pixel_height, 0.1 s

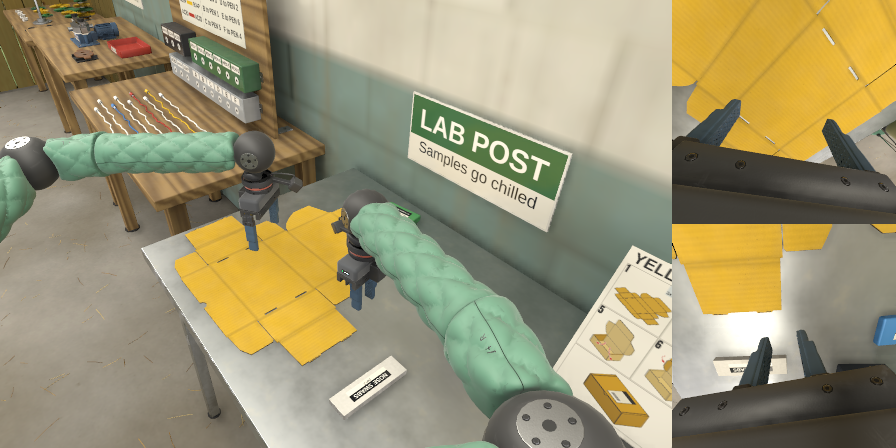R 48 679 681, 0 100 -1, 66 1 75, 32. L -177 658 883, 0 100 0, -31 0 -95, 103. Base. Camera 787, -1 59 81, 100 1 0

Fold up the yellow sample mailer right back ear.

R357293091500500500496 L257234110500518500500
